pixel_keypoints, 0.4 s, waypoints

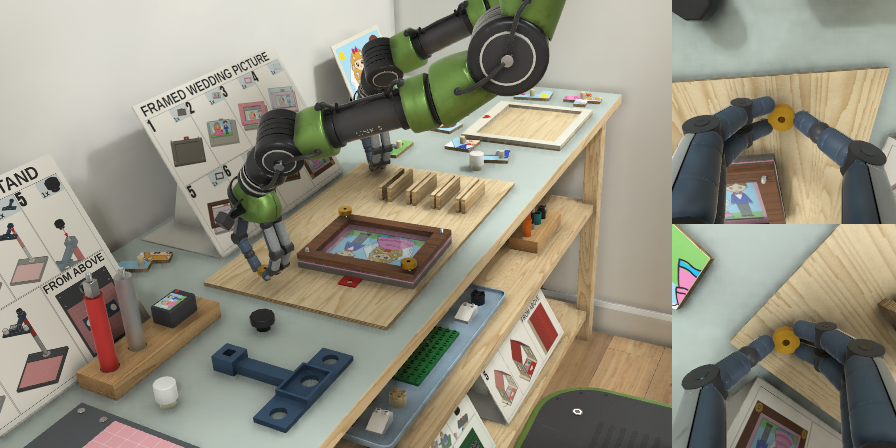R 80 -134 1758, 7 90 44, 35 39 -85, 16, tips 0 -17 145, 12 16 146, -12 16 146. L -116 67 1346, 8 89 44, -77 -23 59, 17, tips 0 17 144, 12 -16 146, -12 -17 146. Base. Camera 684, -8 -90 -44

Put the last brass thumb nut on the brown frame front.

R535309464537391462542396470t500506498i500494498m500496498 L449406522452504518462509524t500494498i500503498m500506498 B500500500
